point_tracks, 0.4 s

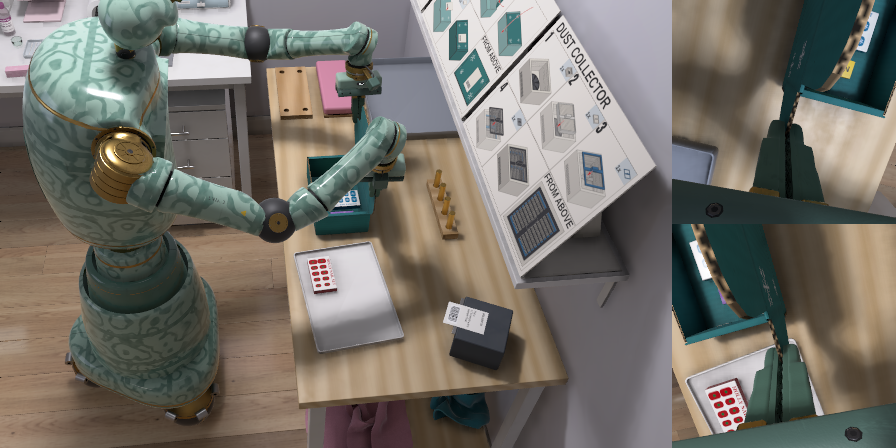R 91 -78 1651, -6 49 87, 100 -3 9, 2. L 56 -278 1828, -1 80 59, -99 9 -14, 2. Base. Camera 1348, 4 -67 -74
0: (379.4, 160.8, 1.547)
1: (368.9, 190.0, 1.650)
2: (378.0, 189.8, 1.652)
10: (357.8, 73.8, 1.757)
11: (352.4, 116.9, 1.827)
12: (360.5, 116.3, 1.830)
base: (0.000, 0.000, 0.000)

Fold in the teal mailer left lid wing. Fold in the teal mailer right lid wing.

0: (370.7, 159.7, 1.548)
1: (364.4, 188.7, 1.653)
2: (372.7, 190.2, 1.651)
10: (350.5, 74.8, 1.753)
11: (348.9, 118.3, 1.822)
12: (355.7, 116.3, 1.829)
